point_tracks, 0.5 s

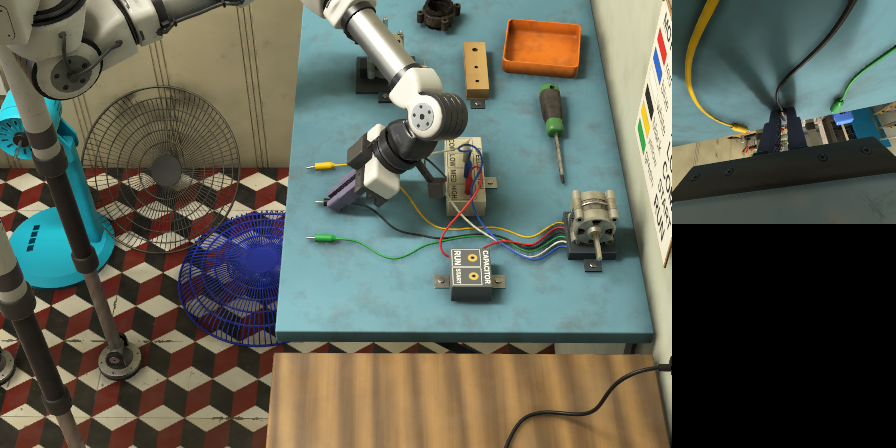R 2 -39 1678, -62 49 61, -7 74 -66, 10. Camera 1238, -4 -67 -74
0: (388.2, 155.1, 1.604)
1: (337.0, 190.0, 1.688)
2: (335.6, 204.6, 1.668)

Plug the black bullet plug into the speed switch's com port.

0: (376.9, 127.3, 1.571)
1: (340.5, 173.9, 1.661)
2: (339.6, 183.8, 1.648)
